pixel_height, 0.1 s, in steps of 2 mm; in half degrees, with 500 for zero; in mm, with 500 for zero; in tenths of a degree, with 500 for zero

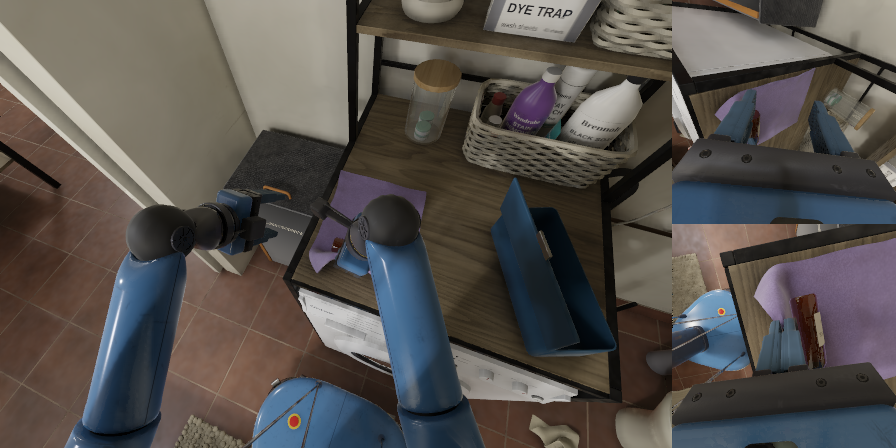R -12 548 238, -28 94 21, 38 -9 92, 4. L -148 480 297, 37 74 57, 27 -67 69, 64. Base. Camera 1555, -5 87 49, 100 5 0

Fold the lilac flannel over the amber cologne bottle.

R349239509500500500496 L271214537500500500500 B500500500
